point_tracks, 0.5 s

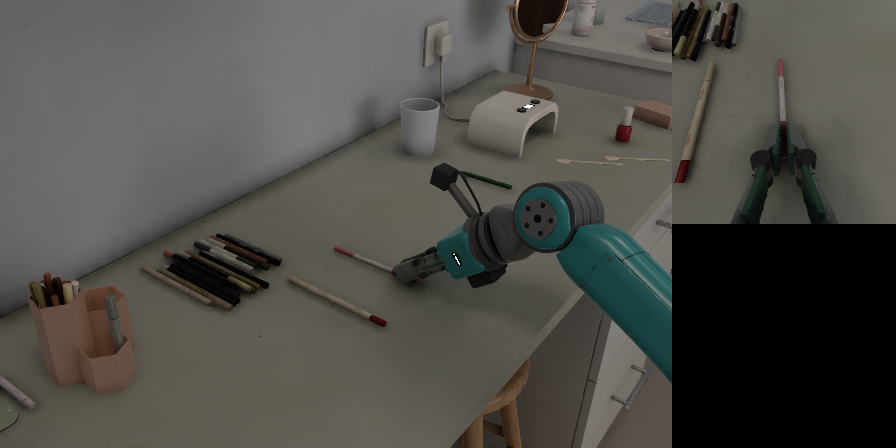R 98 59 933, -61 29 74, 63 -38 67, 6. Camera 533, 0 -87 -50
0: (478.1, 243.3, 0.844)
1: (403.5, 272.0, 0.924)
2: (414.4, 263.7, 0.941)

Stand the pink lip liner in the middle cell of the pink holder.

0: (462.9, 200.7, 0.818)
1: (382.5, 235.0, 0.889)
2: (392.3, 234.1, 0.904)
